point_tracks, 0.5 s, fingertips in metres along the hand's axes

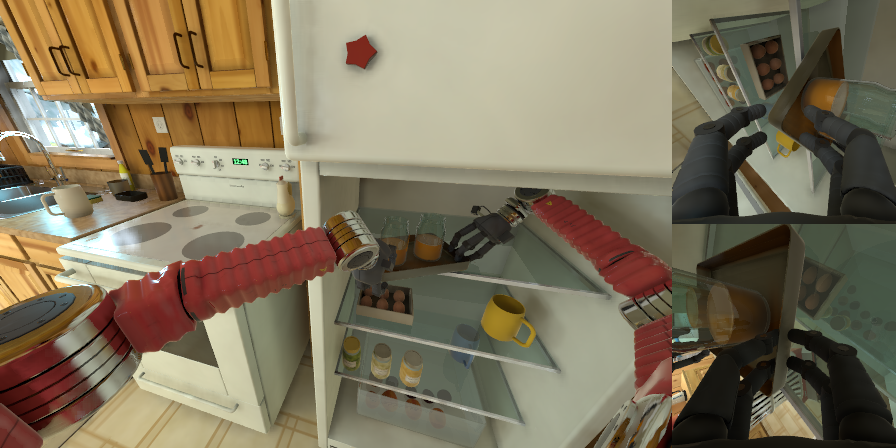R 353 87 655, -65 66 37, 73 43 52, 3, tips 18 -7 146, 18 12 145, -18 10 146, -18 -6 146. L 111 116 551, 38 38 84, 37 -90 23, 41, tips 19 29 146, 18 -28 146, -18 -28 146, -18 28 146. Camera 421, 0 -91 -42
0: (492.9, 225.7, 0.611)
1: (453.7, 251.3, 0.649)
2: (457.3, 254.1, 0.661)
3 thumb: (0.018, -0.007, 0.146)
4 index: (0.018, 0.012, 0.145)
5 middle: (-0.018, 0.010, 0.146)
6 ring: (-0.018, -0.006, 0.146)
10: (367.4, 258.1, 0.450)
11: (384.0, 258.3, 0.558)
12: (375.8, 282.0, 0.544)
13 thumb: (0.019, 0.029, 0.146)
14 index: (0.018, -0.028, 0.146)
15 middle: (-0.018, -0.028, 0.146)
16 ring: (-0.018, 0.028, 0.146)

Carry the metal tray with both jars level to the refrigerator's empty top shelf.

0: (493.5, 226.2, 0.612)
1: (453.4, 250.4, 0.652)
2: (456.4, 253.2, 0.663)
3 thumb: (0.017, 0.026, 0.123)
4 index: (0.019, -0.032, 0.114)
5 middle: (-0.017, -0.031, 0.115)
6 ring: (-0.017, 0.036, 0.110)
10: (377.5, 274.9, 0.385)
11: (393.9, 272.1, 0.493)
12: (385.3, 298.1, 0.480)
13 thumb: (0.019, 0.028, 0.147)
16 ring: (-0.018, 0.027, 0.146)
